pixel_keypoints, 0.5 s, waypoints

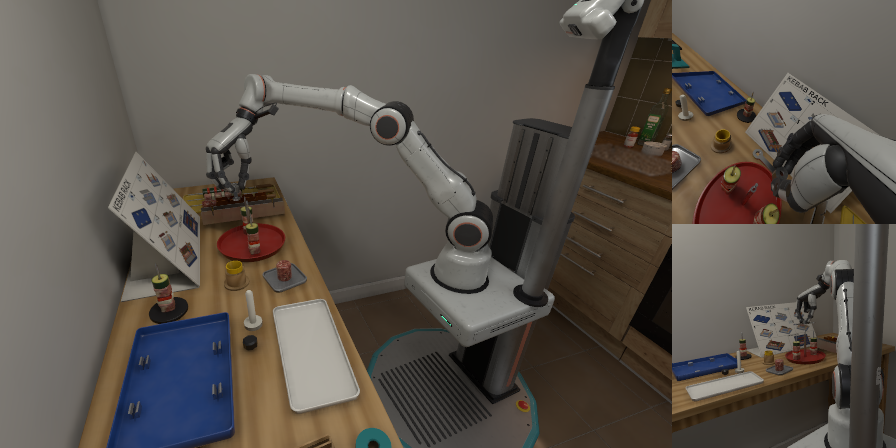R -302 -117 1094, 9 93 35, -83 27 -50, 15, tips 21 48 176, 34 83 177, 9 85 177, -14 61 80, -31 60 72. Base. Camera 1481, 0 -87 -48

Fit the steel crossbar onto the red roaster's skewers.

R399385497408444495402446501t501517495i498491497m500492496r500500500l501500500 B500500500
